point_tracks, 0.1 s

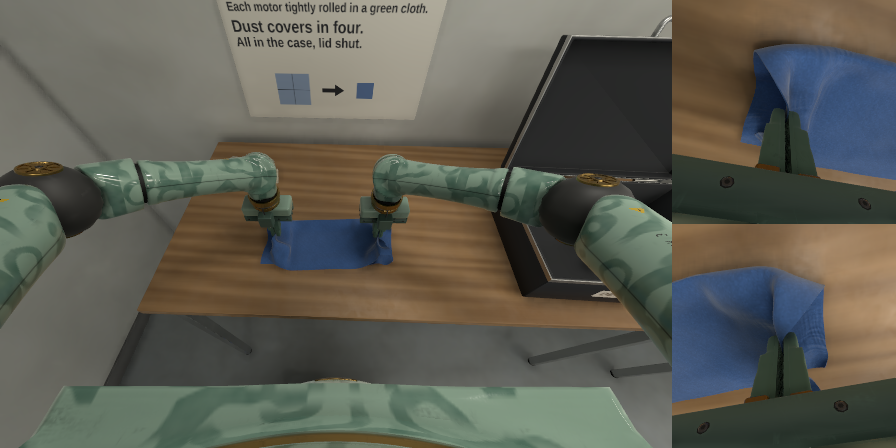R 112 22 683, 0 58 82, 100 1 0, 3. L -162 19 687, -1 59 81, 100 0 1, 2. Base. Head 0 54. Camera 626, 0 -58 -81
0: (384.0, 202.6, 0.585)
1: (372.5, 231.2, 0.683)
2: (381.0, 231.3, 0.683)
10: (265.4, 200.7, 0.590)
11: (279.0, 230.1, 0.687)
12: (270.9, 230.0, 0.687)
base: (0.000, 0.000, 0.000)
head: (0.002, 0.949)

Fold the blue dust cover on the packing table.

0: (384.1, 203.7, 0.589)
1: (372.6, 232.0, 0.687)
2: (381.2, 232.1, 0.687)
10: (265.5, 202.1, 0.595)
11: (279.5, 231.0, 0.692)
12: (271.1, 231.1, 0.692)
